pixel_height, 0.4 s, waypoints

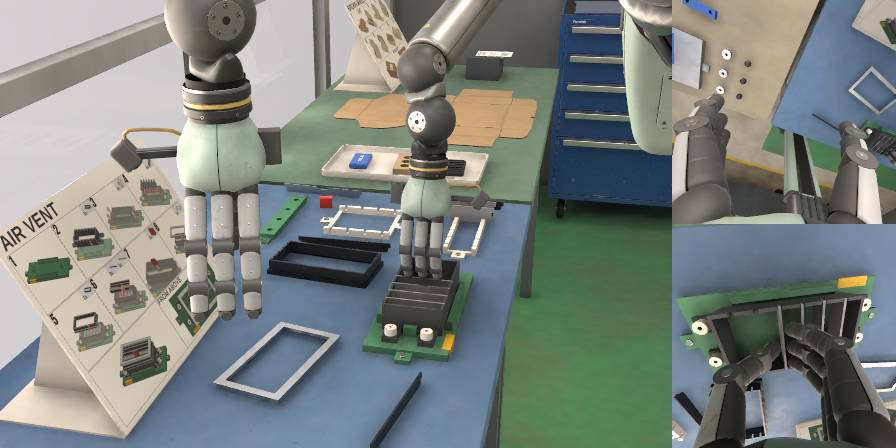R 128 604 1273, -4 99 -15, -28 -15 -95, 7, tips 0 -13 145, 23 11 147, 0 11 146, -23 11 146. L -107 354 756, 0 100 -1, -6 1 100, 126, tips 0 76 145, 23 -74 147, 0 -74 147, -23 -74 147. Base. Camera 679, -1 38 92, 100 2 0

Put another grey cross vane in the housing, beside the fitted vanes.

R446217096501500501506t500497500i500505500m500503500r500503500 L230264326 B500500500
